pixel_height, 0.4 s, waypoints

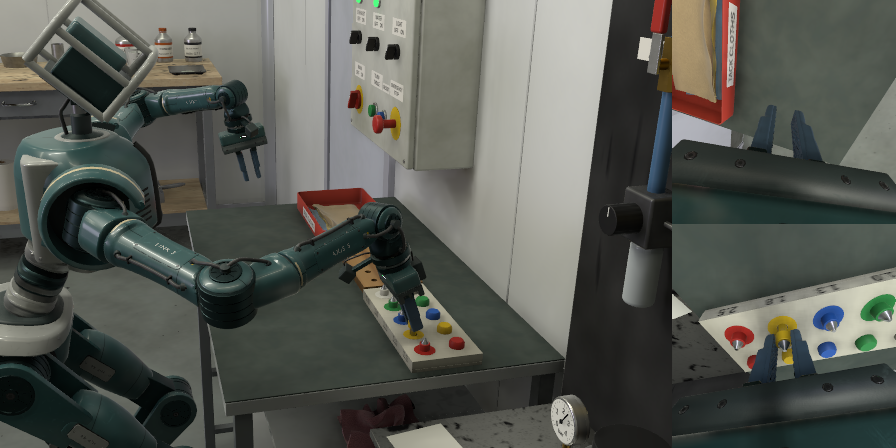R 147 629 1225, 33 94 8, -26 0 97, 18. L -207 537 1840, 20 98 6, -95 21 -25, 20. Base. Camera 679, 0 34 94, 100 -1 0

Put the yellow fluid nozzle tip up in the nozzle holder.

R412324042500500500497 B500500500
